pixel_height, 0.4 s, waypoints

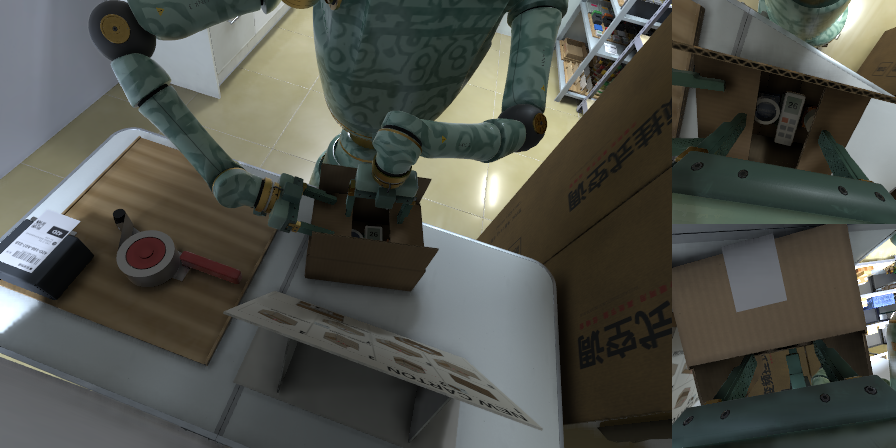R 57 606 432, 95 32 -6, 7 0 100, 79. L 153 587 433, 0 100 0, 100 -1 -8, 100. Base. Camera 723, 10 82 56, 99 -12 0

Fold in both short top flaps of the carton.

R329216112503500536500 L369219112500500501499 B500500500
